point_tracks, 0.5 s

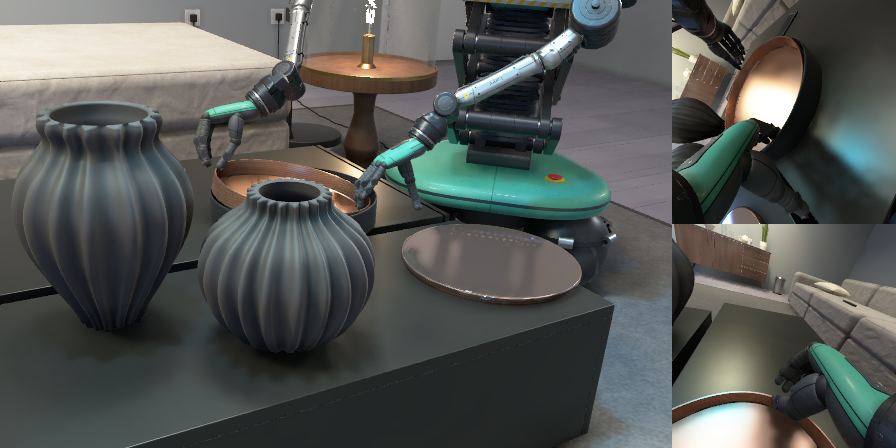R -241 -123 1453, -26 96 -5, -95 -27 -15, 10, tips 15 28 125, 21 55 126, 4 51 126, -12 52 122, -28 54 110. L 106 -40 1520, -4 99 12, 100 2 9, 96, tips 15 12 123, 21 -106 124, 4 -106 126, -12 -107 122, -28 -104 102. Camera 810, 5 -93 -37
0: (226.5, 99.4, 1.459)
1: (217.4, 161.1, 1.456)
2: (202.1, 156.7, 1.451)
3: (0.015, 0.028, 0.125)
4: (0.021, 0.055, 0.126)
5: (0.004, 0.051, 0.126)
6: (-0.012, 0.052, 0.122)
7: (-0.028, 0.054, 0.110)
10: (390.2, 143.1, 1.505)
11: (416.0, 203.7, 1.525)
12: (359.0, 202.1, 1.514)
13: (0.015, 0.012, 0.123)
14: (0.021, -0.106, 0.124)
15: (0.004, -0.106, 0.126)
16: (-0.012, -0.107, 0.122)
17: (-0.028, -0.104, 0.102)

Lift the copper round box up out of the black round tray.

0: (224.5, 98.8, 1.459)
1: (212.8, 159.8, 1.454)
2: (202.6, 156.9, 1.451)
3: (0.015, 0.038, 0.124)
4: (0.021, 0.051, 0.125)
5: (0.004, 0.051, 0.125)
7: (-0.028, 0.053, 0.109)
10: (394.5, 144.5, 1.506)
11: (420.2, 205.1, 1.526)
12: (363.3, 203.5, 1.516)
16: (-0.012, -0.106, 0.121)
